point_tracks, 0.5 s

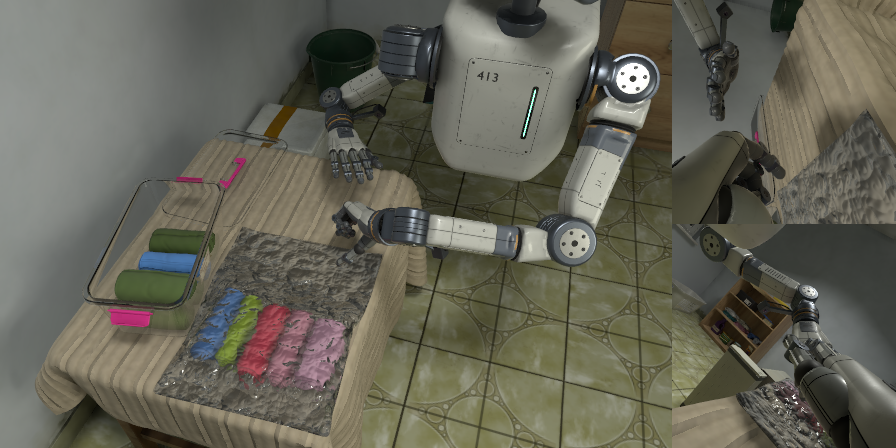R 45 -81 1280, 8 99 11, 16 9 -98, 29, tips 55 104 74, 27 143 97, 5 153 102, -18 145 98, -39 120 88. L 11 42 1142, -62 55 56, 3 73 -68, 40, tips 15 -9 124, 15 -84 125, 6 -43 75, -10 -40 66, -22 -38 60. Camera 1458, -2 -69 -72
0: (351.3, 131.6, 1.267)
1: (353.2, 186.0, 1.304)
2: (357.5, 186.7, 1.256)
3: (0.055, 0.104, 0.074)
4: (0.027, 0.143, 0.097)
5: (0.005, 0.153, 0.102)
6: (-0.018, 0.145, 0.098)
7: (-0.039, 0.120, 0.088)
10: (380.9, 210.0, 1.075)
11: (341.0, 256.0, 1.121)
12: (339.9, 232.9, 1.162)
13: (0.015, -0.009, 0.124)
14: (0.015, -0.084, 0.125)
15: (0.006, -0.043, 0.075)
16: (-0.010, -0.040, 0.066)
17: (-0.022, -0.038, 0.060)

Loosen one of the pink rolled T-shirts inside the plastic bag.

0: (351.2, 131.5, 1.267)
1: (353.2, 186.0, 1.304)
2: (357.6, 186.7, 1.255)
3: (0.056, 0.103, 0.074)
4: (0.027, 0.144, 0.097)
6: (-0.018, 0.144, 0.098)
7: (-0.040, 0.123, 0.085)
10: (371.9, 212.3, 1.098)
11: (333.1, 256.7, 1.146)
12: (332.4, 235.0, 1.185)
13: (0.015, -0.010, 0.124)
14: (0.015, -0.083, 0.125)
15: (0.006, -0.043, 0.074)
16: (-0.010, -0.041, 0.066)
17: (-0.022, -0.039, 0.060)
